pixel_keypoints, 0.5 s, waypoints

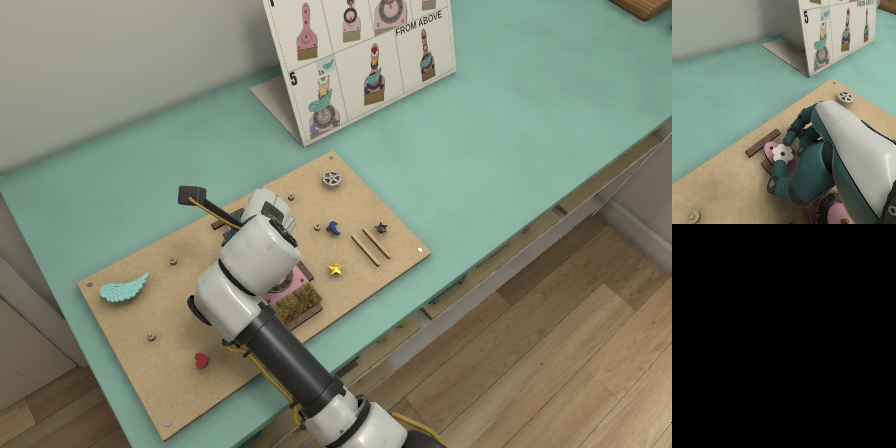R -152 6 758, -51 30 81, 40 -74 53, 12, tips 18 28 107, 18 64 109, 7 45 64, -10 42 56, -22 41 51. Base. Camera 670, 10 -55 -83

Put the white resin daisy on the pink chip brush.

R434472511401516514408503506t500506496i502491496m500500500r500500500l500500500 B500500500
